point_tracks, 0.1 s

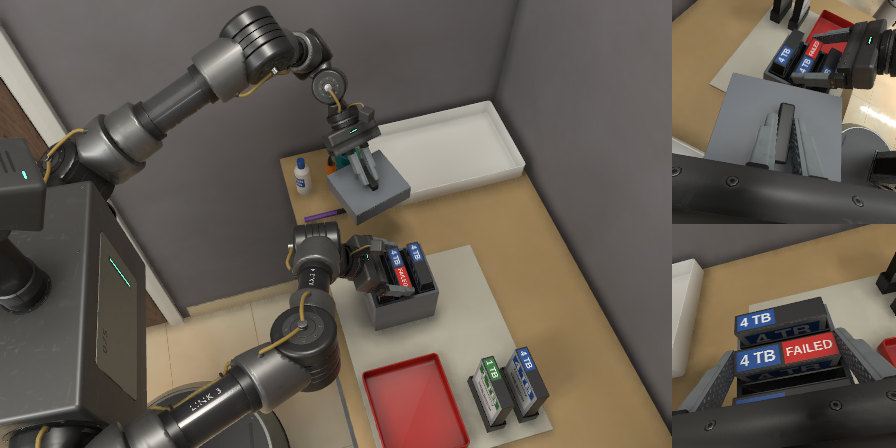R 134 93 1285, 80 14 59, 25 81 -54, 102. L 70 -101 1304, 40 88 25, -86 45 -24, 15. Base. Camera 1301, -4 -54 -84
0: (354.1, 261.3, 1.215)
1: (389.6, 243.5, 1.318)
2: (407.4, 292.1, 1.253)
10: (345.8, 124.3, 1.274)
11: (360.7, 179.6, 1.300)
12: (374.6, 172.4, 1.309)
base: (0.000, 0.000, 0.000)

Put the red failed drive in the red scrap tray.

0: (353.6, 258.3, 1.207)
1: (390.0, 242.6, 1.308)
2: (406.4, 287.3, 1.248)
10: (345.9, 124.1, 1.274)
11: (363.8, 177.8, 1.302)
12: (371.6, 173.8, 1.307)
